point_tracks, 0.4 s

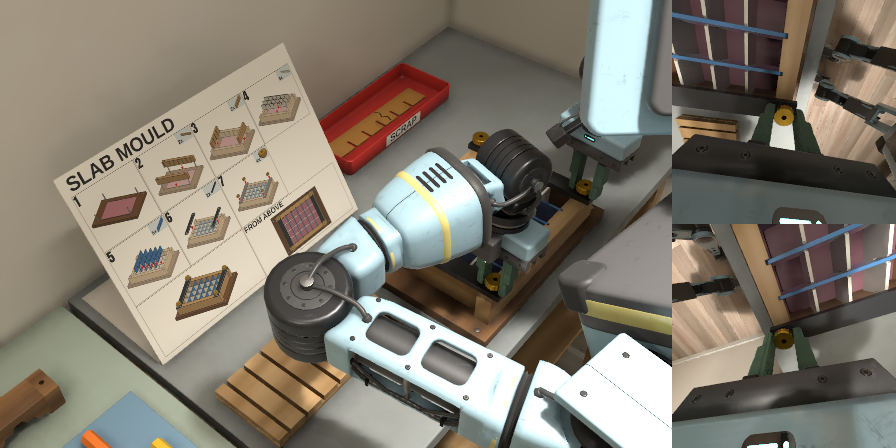R 387 -60 1305, 2 71 70, -68 -50 53, 26. L 221 78 1170, 3 71 70, 71 48 -52, 26. Base. Camera 971, -2 -71 -70
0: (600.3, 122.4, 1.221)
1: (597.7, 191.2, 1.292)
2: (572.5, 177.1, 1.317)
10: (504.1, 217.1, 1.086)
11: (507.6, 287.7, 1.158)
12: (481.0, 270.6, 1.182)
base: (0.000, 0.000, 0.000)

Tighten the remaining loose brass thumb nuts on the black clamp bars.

0: (600.3, 122.4, 1.221)
1: (601.8, 193.6, 1.288)
2: (568.5, 174.8, 1.321)
10: (504.1, 217.0, 1.086)
11: (512.0, 290.5, 1.154)
12: (476.8, 267.8, 1.186)
